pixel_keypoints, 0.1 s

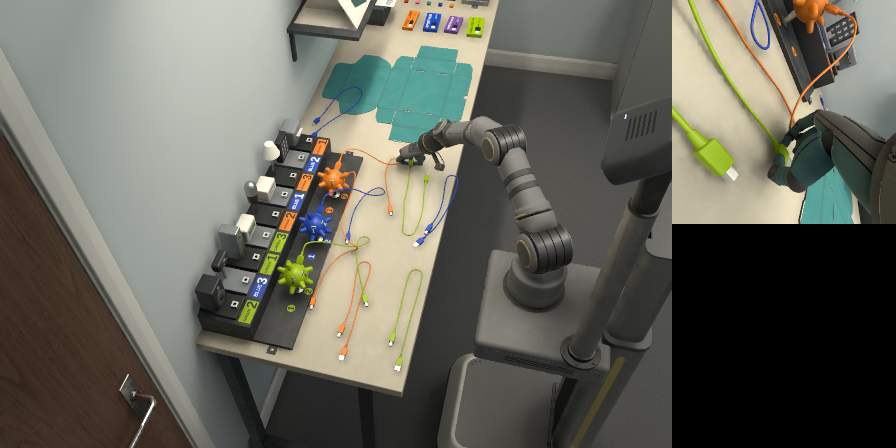R 232 -187 2077, 13 37 92, -97 -12 19, 4, tips 14 27 90, 16 51 92, 5 36 57. Base. Camera 1491, -7 -64 -77

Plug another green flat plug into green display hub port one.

R572370488576399489571399488t501506497i500494497m500500498 B500500500
